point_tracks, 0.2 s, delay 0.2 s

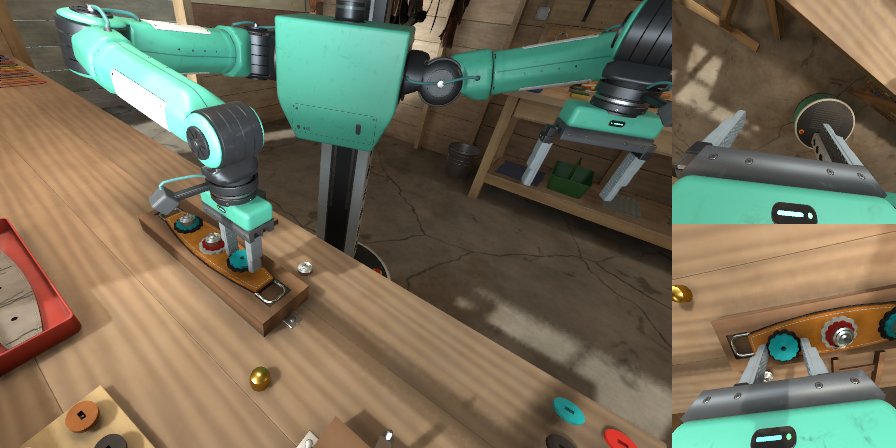R -155 53 509, -8 79 60, -78 -43 45, 49. L 378 -65 495, -9 79 60, -96 -23 16, 110. Base. Camera 430, 8 -79 -60
0: (233.7, 193.4, 0.437)
1: (255.6, 264.5, 0.494)
2: (229.3, 245.0, 0.525)
10: (614.2, 107.8, 0.423)
11: (524.7, 175.1, 0.506)
12: (611.3, 191.6, 0.484)
base: (0.000, 0.000, 0.000)

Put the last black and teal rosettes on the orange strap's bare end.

0: (234.7, 199.9, 0.444)
1: (255.4, 268.6, 0.502)
2: (231.0, 250.4, 0.531)
10: (614.1, 107.8, 0.423)
11: (524.7, 175.2, 0.506)
12: (611.4, 191.6, 0.484)
